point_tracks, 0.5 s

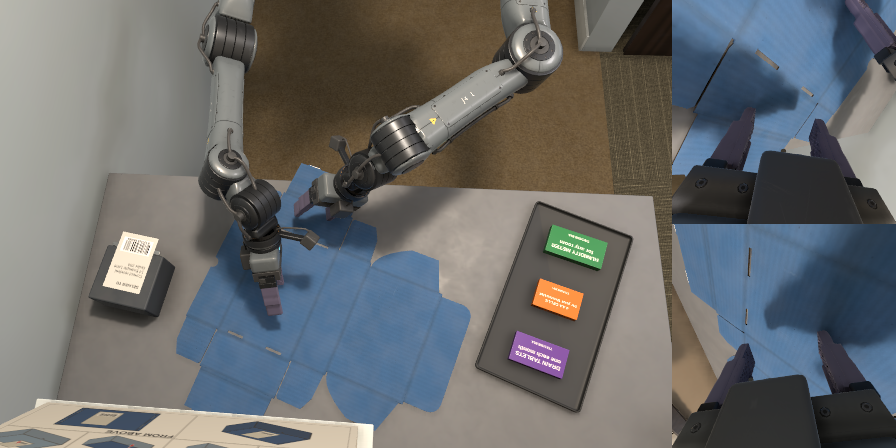R -118 136 1084, 10 81 57, -5 -57 82, 74. L -43 -27 1138, -52 34 78, -85 -10 -52, 64. Base. Camera 1903, -6 -34 -94
0: (263.5, 243.8, 1.016)
1: (273.2, 309.8, 1.046)
2: (275.2, 277.2, 1.123)
10: (345.6, 186.4, 1.045)
11: (295.8, 207.1, 1.117)
12: (331.6, 211.9, 1.160)
base: (0.000, 0.000, 0.000)

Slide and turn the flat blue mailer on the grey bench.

0: (268.9, 251.9, 1.039)
1: (279.1, 302.8, 1.100)
2: (279.4, 296.0, 1.116)
10: (343.8, 193.0, 1.072)
11: (308.7, 214.9, 1.160)
12: (317.1, 216.0, 1.170)
